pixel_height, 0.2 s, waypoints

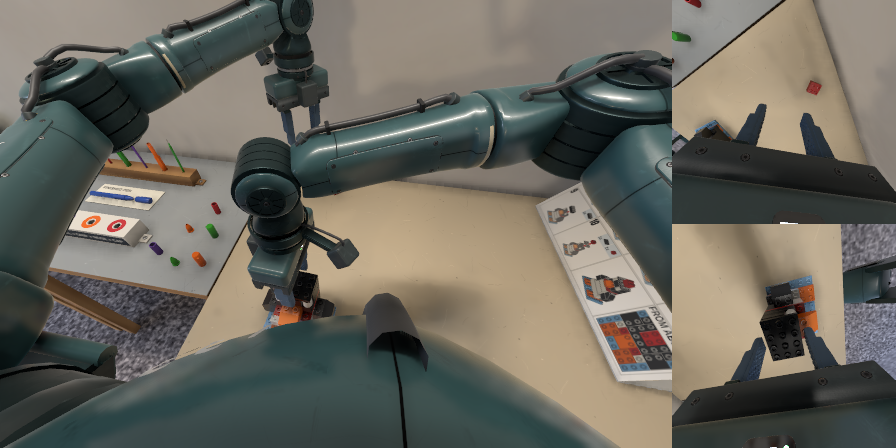R -66 366 188, 0 100 -1, -22 -1 -97, 55. L -70 289 495, 2 100 -1, 80 -1 59, 49. Base. Head 10 50. Camera 499, 0 76 64, 100 0 0

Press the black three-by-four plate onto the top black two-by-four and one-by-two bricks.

R292275149502500500499 L303134210 B500500500
